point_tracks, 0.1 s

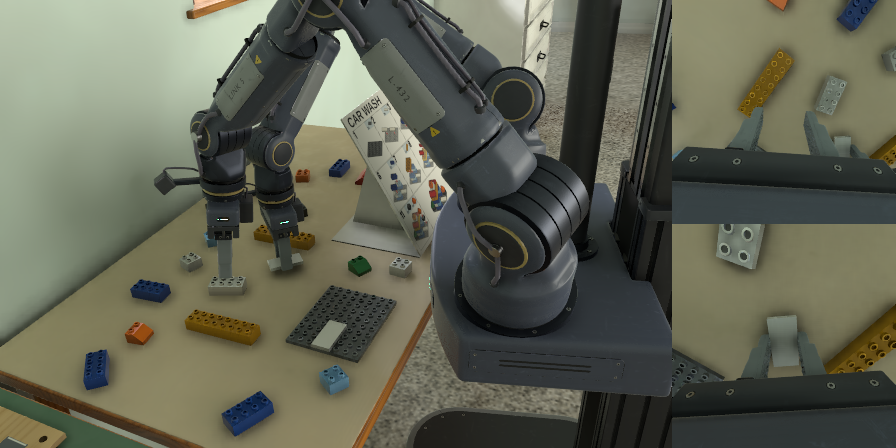R -99 65 1148, 7 87 49, -31 -45 84, 31. L -179 60 985, -6 88 47, -14 -48 87, 48. Base. Camera 639, -7 -87 -49
0: (275.3, 200.9, 1.089)
1: (286.1, 263.8, 1.126)
2: (279.7, 250.6, 1.169)
10: (222.4, 193.3, 0.929)
11: (224.9, 249.2, 1.015)
12: (224.3, 271.3, 0.956)
base: (0.000, 0.000, 0.000)

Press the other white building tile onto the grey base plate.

0: (291.4, 200.3, 1.052)
1: (301.1, 261.0, 1.103)
2: (295.8, 255.9, 1.119)
10: (196.6, 183.1, 0.938)
11: (204.4, 237.3, 1.028)
12: (191.6, 259.2, 0.970)
